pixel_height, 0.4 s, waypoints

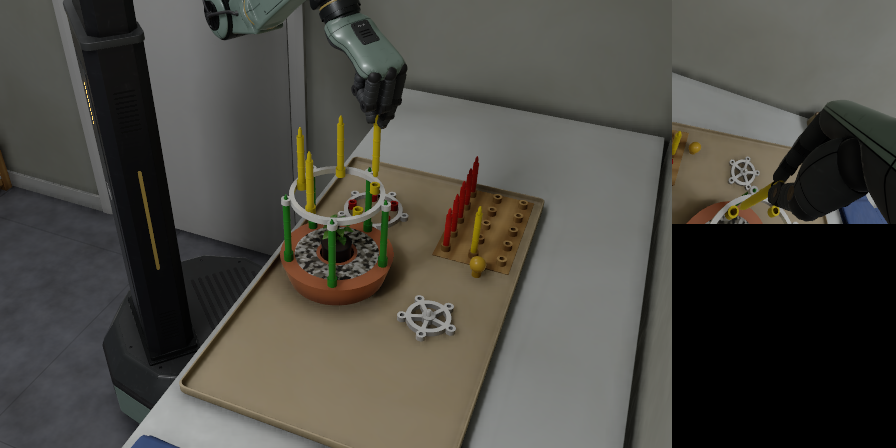R 68 572 1043, 1 100 -2, 62 -2 -78, 0, tips 19 45 149, 22 66 150, 8 53 76, -13 51 68. Base. Camera 907, 0 60 80, 100 0 0

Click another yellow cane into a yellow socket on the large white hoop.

R377124317t501508498i501492497m500500500r500500500 B500500500
